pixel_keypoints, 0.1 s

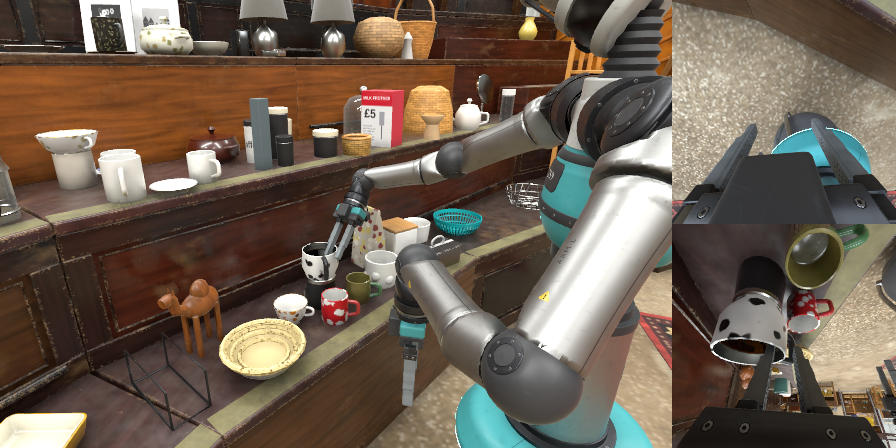R -7 80 1113, -38 89 -23, 76 17 -62, 26. L 133 279 732, 1 94 35, 25 -34 90, 80. Camera 631, -1 -94 -35

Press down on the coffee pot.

R513484500490540500503545500
